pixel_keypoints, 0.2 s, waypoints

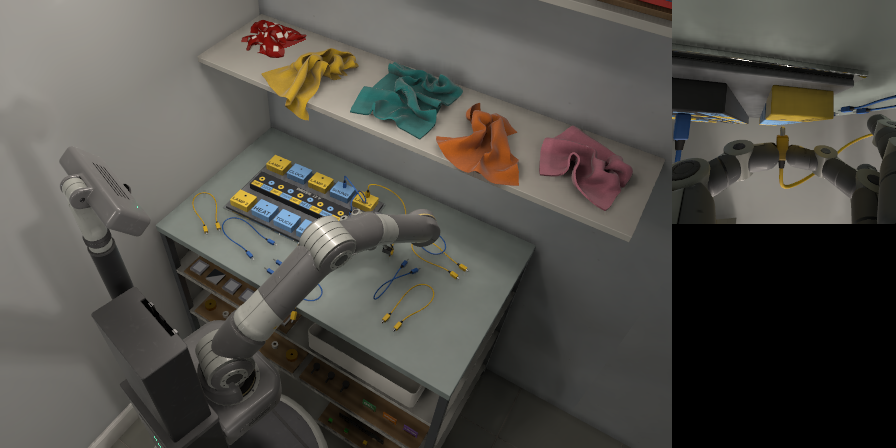R -1 20 1745, -85 3 52, -36 69 -63, 6, tips 0 -17 157, 30 96 176, 0 12 159, -30 97 176. Base. Camera 1381, 0 -67 -74

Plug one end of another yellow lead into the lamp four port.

R534508504499506502497512505t500508496m500488494r500500500 B500500500
